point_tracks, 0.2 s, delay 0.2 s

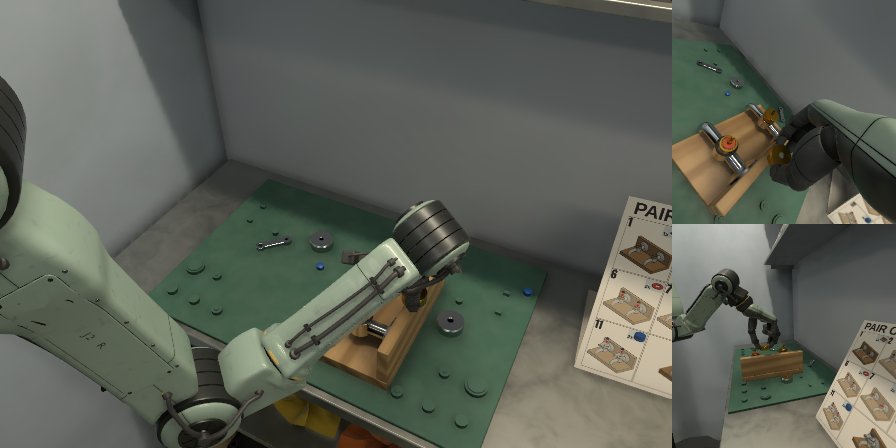R 124 104 901, 5 74 67, 19 -66 73, 31, tips 20 31 148, 30 81 150, 8 80 149, -13 52 67. Base. Camera 841, -3 -75 -66
0: (417.4, 233.3, 0.821)
1: (412.4, 301.4, 0.882)
2: (415.3, 277.2, 0.919)
3: (0.020, 0.031, 0.148)
4: (0.030, 0.081, 0.150)
5: (0.008, 0.080, 0.149)
6: (-0.013, 0.052, 0.067)
base: (0.000, 0.000, 0.000)

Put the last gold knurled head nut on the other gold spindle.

0: (371.6, 229.4, 0.826)
1: (371.3, 294.0, 0.892)
2: (370.2, 276.9, 0.919)
3: (0.022, 0.054, 0.141)
4: (0.029, 0.070, 0.147)
5: (0.007, 0.069, 0.145)
